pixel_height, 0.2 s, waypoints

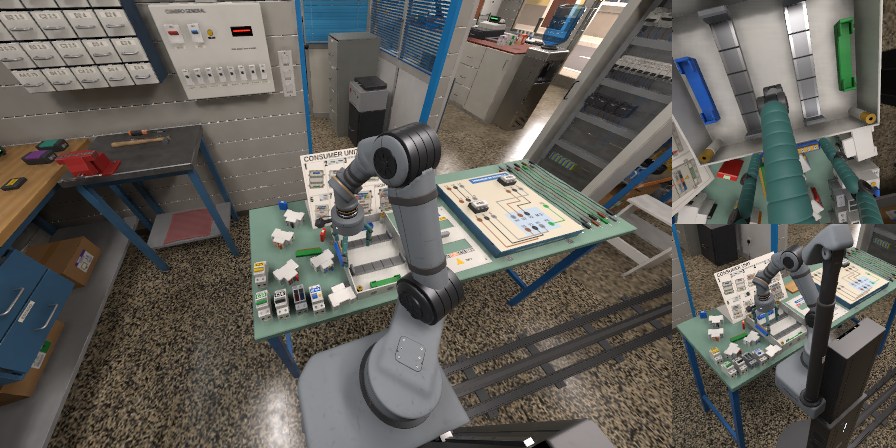R 53 668 492, 9 100 3, 72 -5 -70, 117. Base. Camera 733, 0 73 68, 100 0 0

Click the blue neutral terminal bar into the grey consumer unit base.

R348244093500500500490
